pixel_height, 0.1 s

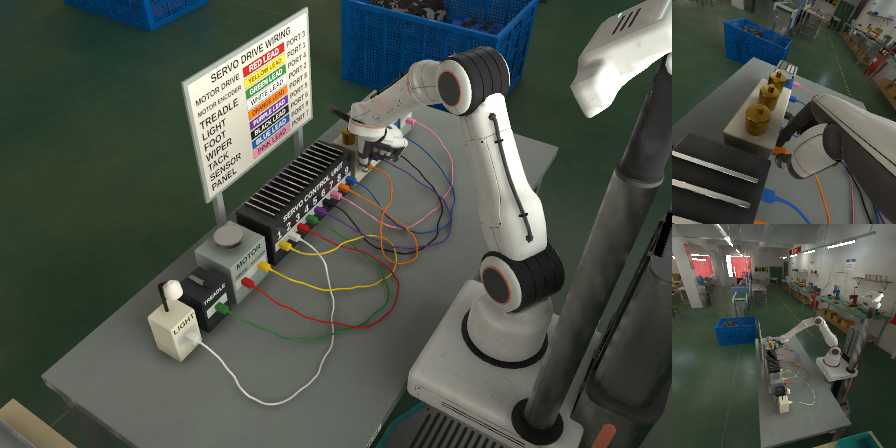R 78 1019 1370, -21 96 16, 61 0 79, 0, tips 15 51 176, 29 81 179, 10 64 89, -15 61 79, -31 60 72. Base. Camera 1095, -1 67 74, 100 1 0

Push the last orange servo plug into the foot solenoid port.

R367162074500497500501t500500500i501501500m500500500r500500499l501500500 B500500500
